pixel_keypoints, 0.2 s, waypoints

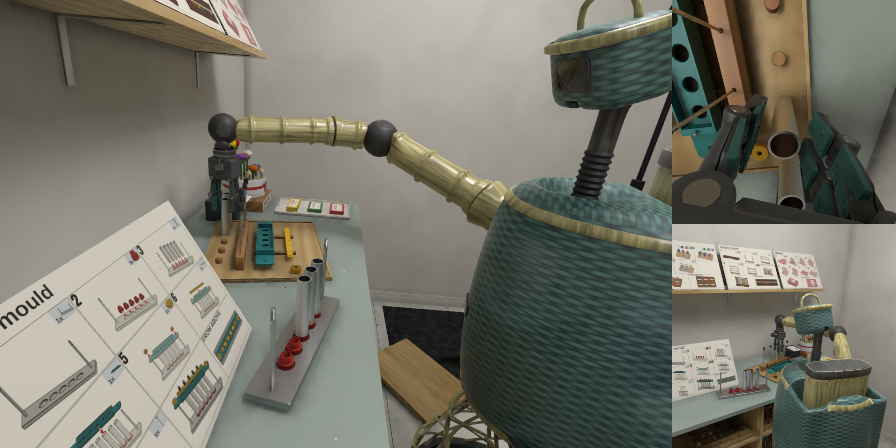R -345 -62 1128, -8 93 35, -97 -15 18, 46. Base. Camera 474, 8 -93 -35

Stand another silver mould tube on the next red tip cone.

R388413500399471500380467500
